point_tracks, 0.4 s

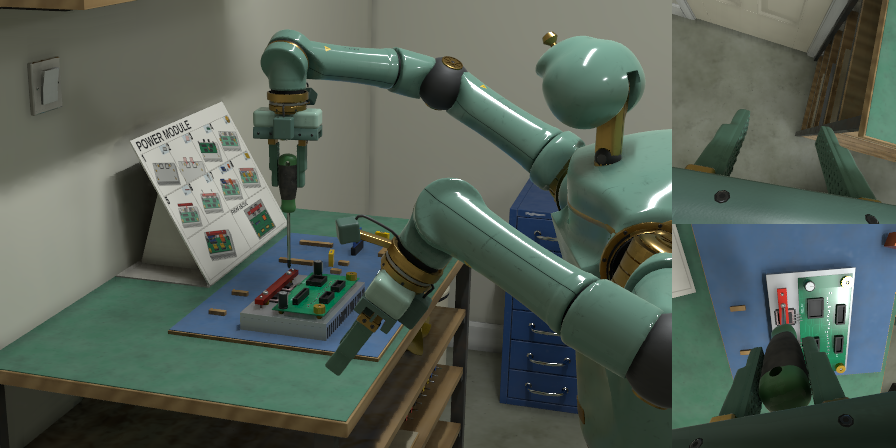R -82 -77 1923, 0 97 26, 99 5 -16, 33. L 11 150 1318, -55 76 36, 24 -27 93, 60. Camera 702, 1 -96 -29
0: (286.8, 109.0, 1.892)
1: (272.3, 177.8, 1.927)
2: (302.5, 179.0, 1.918)
10: (401.9, 274.6, 1.275)
11: (351.8, 337.8, 1.355)
12: (335.9, 363.4, 1.281)

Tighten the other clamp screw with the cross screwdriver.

0: (284.2, 109.8, 1.888)
1: (275.2, 181.3, 1.905)
2: (296.5, 176.9, 1.935)
10: (401.8, 274.8, 1.275)
11: (351.8, 338.0, 1.355)
12: (335.9, 363.5, 1.280)
